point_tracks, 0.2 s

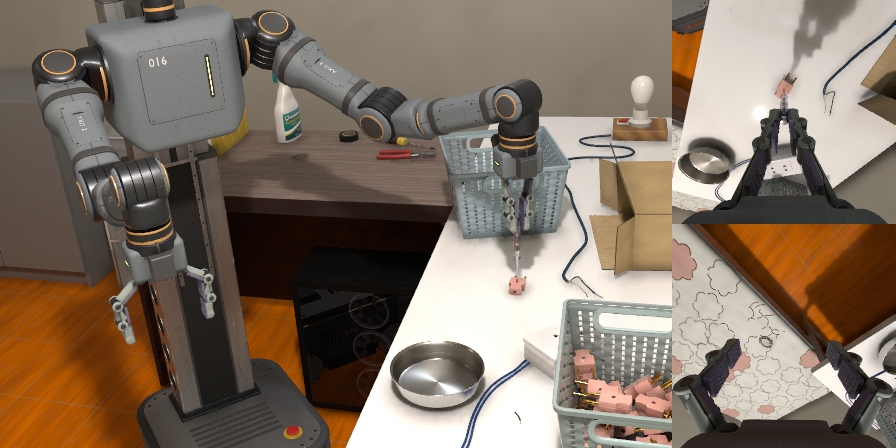R -243 152 1185, 9 90 42, 89 -27 38, 106. L 336 -7 1493, 10 90 43, 97 -19 17, 11. Camera 806, -9 -90 -42
0: (153.8, 254.3, 1.134)
1: (126.9, 340.7, 1.161)
2: (209.8, 313.4, 1.209)
10: (516.7, 158.6, 1.442)
11: (524.7, 217.7, 1.496)
12: (509.0, 220.9, 1.491)

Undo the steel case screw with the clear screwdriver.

0: (154.1, 254.4, 1.134)
1: (127.2, 340.8, 1.161)
2: (210.2, 313.5, 1.209)
10: (518.1, 160.4, 1.445)
11: (520.9, 218.9, 1.503)
12: (514.9, 223.4, 1.488)
